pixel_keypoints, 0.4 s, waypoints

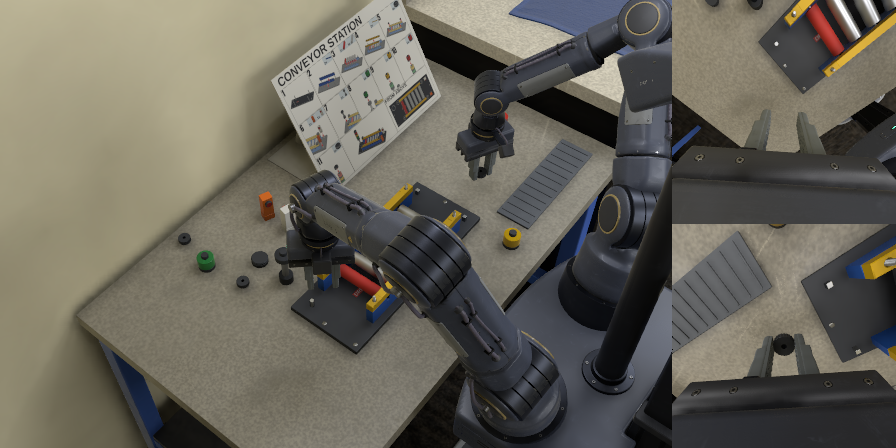R 311 -114 1852, 3 63 77, -91 34 -24, 25. L -23 99 1513, 3 64 77, 100 -7 2, 32. Base. Camera 1447, -3 -63 -77

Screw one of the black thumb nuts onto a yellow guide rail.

R631386454629443456623452456 L483519500 B500500500
